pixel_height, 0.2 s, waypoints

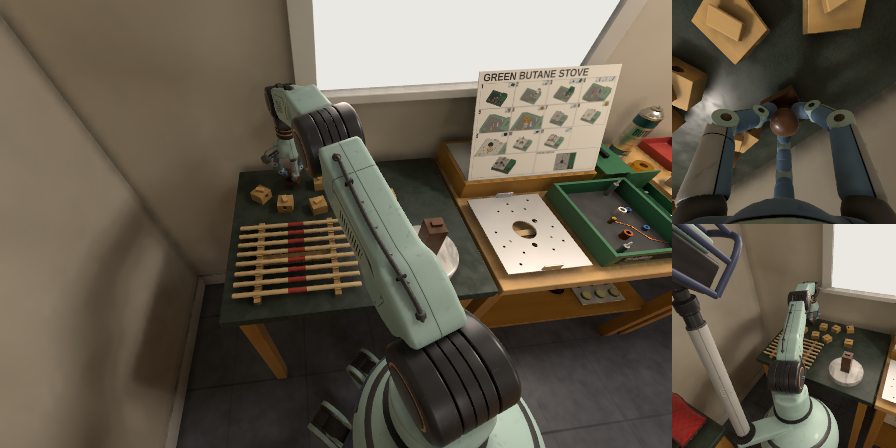R -142 631 718, -1 100 0, -38 0 93, 20, tips 0 -18 145, 15 9 146, -16 9 146. Base. Head -52 51. Camera 682, 0 78 63, 100 0 0

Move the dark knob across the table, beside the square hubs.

R292177035500500500486t500511495i485492492m515491492 B500500500 E502500
